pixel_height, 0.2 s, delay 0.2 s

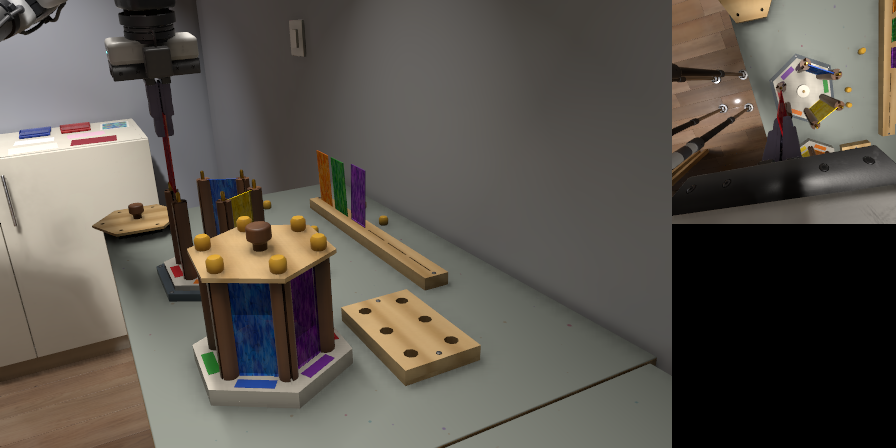R -248 144 795, -5 99 11, 91 -1 42, 1. Base. Camera 388, -2 35 93, 100 5 0

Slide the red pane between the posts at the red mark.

R164132235500500500499 B500500500
